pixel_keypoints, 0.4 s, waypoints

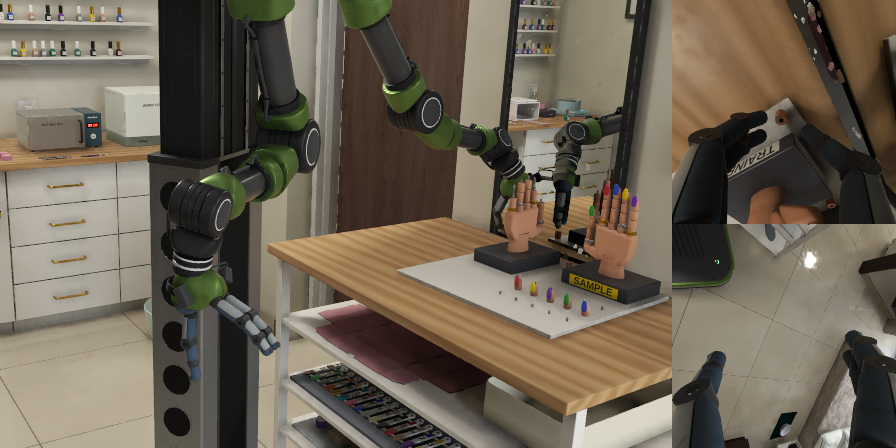R -161 203 1243, 43 90 5, 82 -36 -44, 126, tips 0 -75 146, 12 74 147, -12 74 147. L 477 10 2180, -2 96 27, 100 3 -4, 37, tips 0 28 146, 12 -26 147, -12 -26 147. Base. Camera 637, 4 -96 -27

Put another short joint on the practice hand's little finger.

R360592500 L678455503683521503667520503t500491500i500509500m500508500 B500500500
